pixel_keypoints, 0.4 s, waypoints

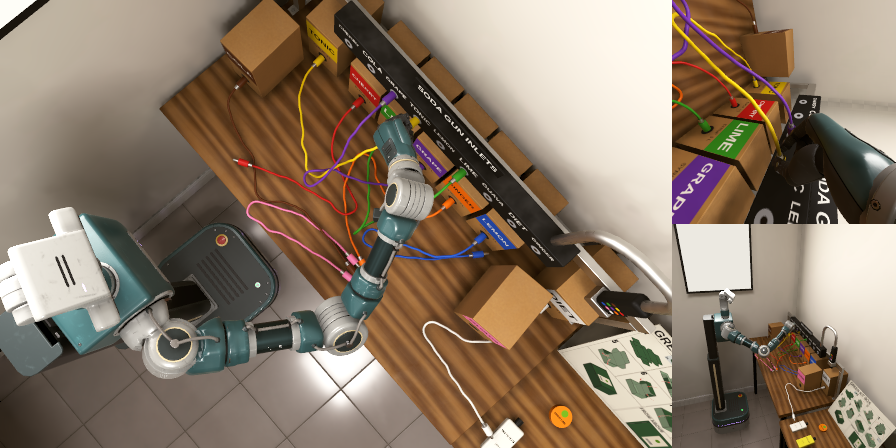R 150 -203 1081, 51 -48 72, -72 -69 5, 0, tips 18 37 123, 17 58 125, 7 44 67, -10 42 61, -22 40 55. Base. Camera 1338, 1 -9 -100

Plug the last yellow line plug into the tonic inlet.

R539387477571366478558346479t497487501i498513500m500499506r500500503l500500503
